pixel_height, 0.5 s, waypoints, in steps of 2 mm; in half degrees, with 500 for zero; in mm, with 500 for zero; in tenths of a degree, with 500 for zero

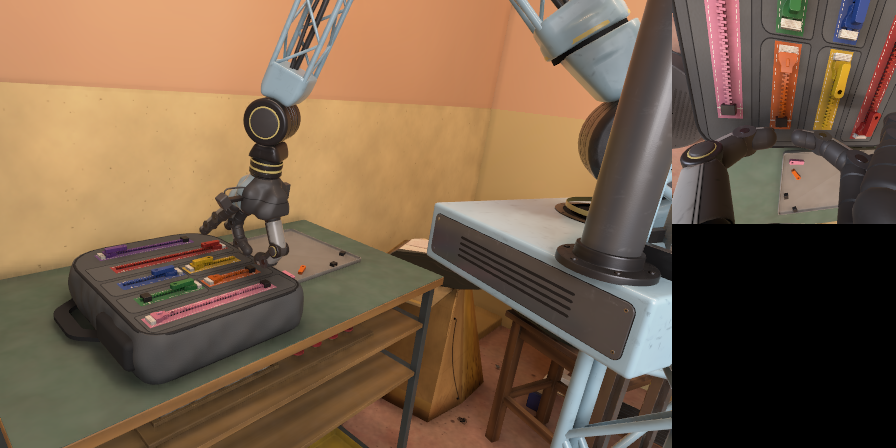R -133 351 832, -11 99 9, -74 -14 65, 17, tips 0 -21 158, 30 125 157, 0 19 160, -30 124 157. Base. Camera 1184, 3 30 95, 100 -9 0

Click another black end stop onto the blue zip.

R281236427501446500503t500498500i500500500m500502500r500500500 B501500500
